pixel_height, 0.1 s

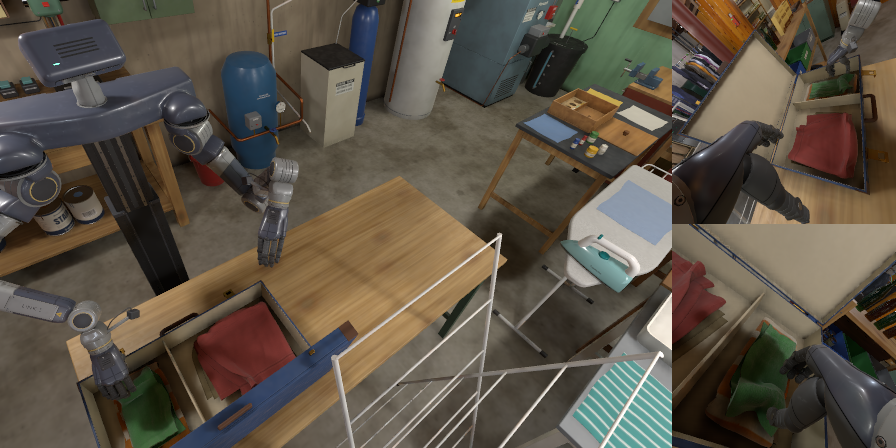R -509 1118 374, 0 100 0, 54 0 -84, 52, tips 15 14 125, 21 80 126, 4 81 125, -12 80 122, -28 83 109. L -127 853 681, 0 100 0, 20 0 98, 96, tips 15 13 123, 21 -106 124, 4 -107 125, -12 -107 122, -28 -104 102. Base. Camera 1235, 6 73 68, 100 -9 0

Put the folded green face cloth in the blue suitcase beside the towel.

R128379112500500500504t500496500i500504500m500504501r500505500l500504500 L268246383t500500501i500499500m500500499l500500500 B500500500
